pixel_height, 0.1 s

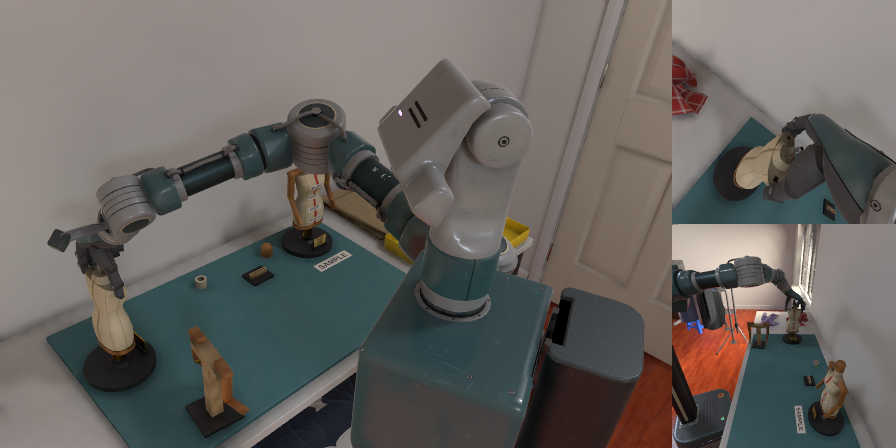R -377 659 822, 1 100 2, -74 -1 68, 86, tips 15 -2 124, 24 98 125, 6 99 125, -10 43 56, -22 41 51. Base. Camera 891, 3 54 84, 100 -5 0

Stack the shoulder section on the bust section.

R103278231500500500486t501500500i500500501m500499500r500500500l501500500 B500500500
